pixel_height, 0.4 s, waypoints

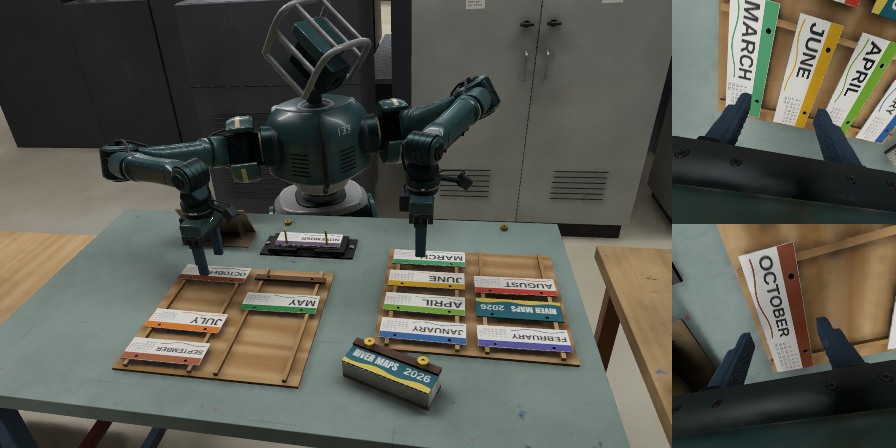R -328 641 958, 1 100 0, -20 0 -98, 70. L 137 599 919, -1 100 -1, -18 -1 -98, 70. Base. Camera 696, -4 51 86, 100 7 0

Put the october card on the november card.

R213270024500501500500 L420240097 B500500500
